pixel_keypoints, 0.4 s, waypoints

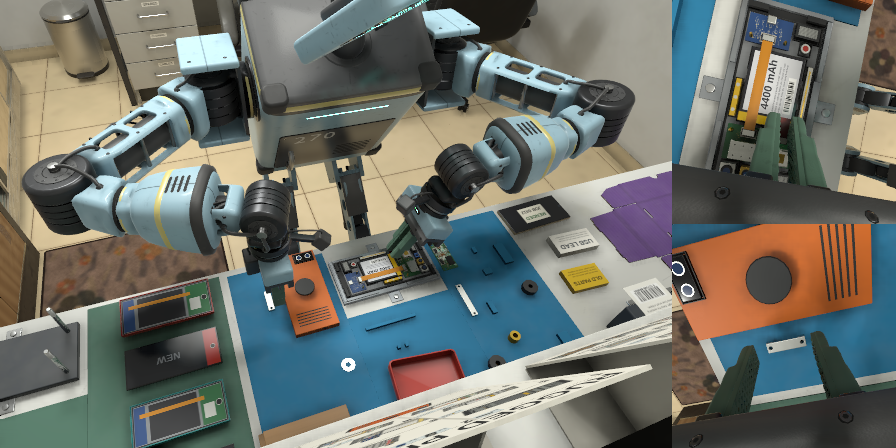R -111 113 838, -4 63 77, 32 74 -59, 48. L 117 48 906, -46 66 59, -32 -74 59, 9. Base. Camera 770, 4 -64 -77

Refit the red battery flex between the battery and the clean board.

R428545516428579514437625515 L593475505556531502561544506 B500500500
